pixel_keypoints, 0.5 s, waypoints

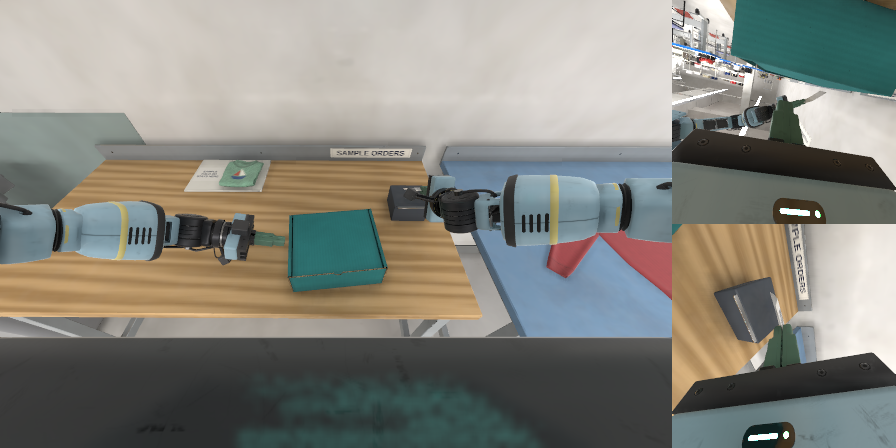R 256 -97 667, 1 -34 94, -1 -94 -34, 0. L -144 44 596, 96 14 24, -5 -75 66, 0. Base. Head 0 50. Camera 626, 0 -64 -77

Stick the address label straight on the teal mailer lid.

R550505352537488381538472375 L394515499 B500500500
